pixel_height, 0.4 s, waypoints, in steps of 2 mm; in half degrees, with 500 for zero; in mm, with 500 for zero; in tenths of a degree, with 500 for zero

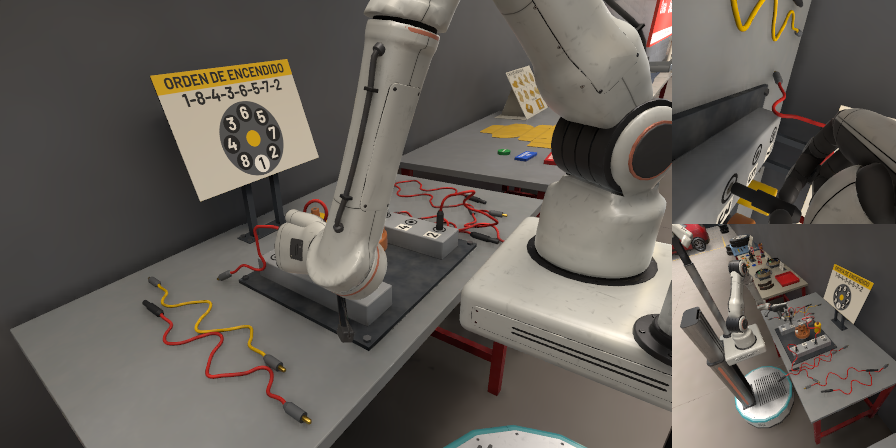R -45 388 701, 34 40 85, -93 3 36, 1, tips 26 50 154, 26 80 157, 9 64 89, -14 61 79, -32 60 71. Base. Camera 1328, -3 43 90, 100 7 0

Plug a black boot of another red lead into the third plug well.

R327252467500500500499t501512495i503488493m500501499r500501499l501500500 B500500500
